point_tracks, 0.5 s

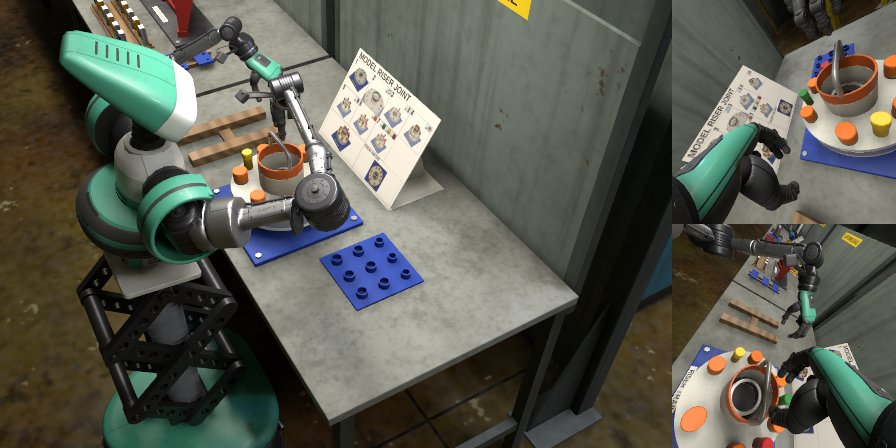R -139 -241 1818, 2 71 70, -17 -69 70, 41, tips 14 19 124, 24 75 125, 6 75 125, -10 41 64, -22 40 58. L -192 -352 2041, 0 71 70, -93 -26 25, 41, tips 15 -19 124, 24 -74 126, 7 -75 126, -10 -40 66, -21 -39 60. Base. Camera 2220, -1 -72 -70
0: (276.3, 87.9, 1.733)
1: (281.2, 135.2, 1.796)
2: (278.5, 120.7, 1.839)
3: (0.014, 0.019, 0.124)
4: (0.024, 0.075, 0.125)
5: (0.006, 0.075, 0.125)
6: (-0.010, 0.041, 0.064)
7: (-0.022, 0.040, 0.058)
10: (264.5, 62.5, 1.957)
11: (257.6, 96.8, 2.049)
12: (277.1, 101.4, 2.033)
13: (0.015, -0.019, 0.124)
14: (0.024, -0.074, 0.126)
15: (0.007, -0.075, 0.126)
16: (-0.010, -0.040, 0.066)
17: (-0.021, -0.039, 0.060)
base: (0.000, 0.000, 0.000)

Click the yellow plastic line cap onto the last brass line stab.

0: (320.7, 107.2, 1.675)
1: (324.2, 155.6, 1.738)
2: (320.4, 140.2, 1.781)
3: (0.015, 0.019, 0.124)
4: (0.024, 0.074, 0.125)
6: (-0.010, 0.040, 0.066)
7: (-0.021, 0.040, 0.060)
10: (264.6, 62.5, 1.957)
11: (257.6, 96.9, 2.049)
12: (277.1, 101.4, 2.034)
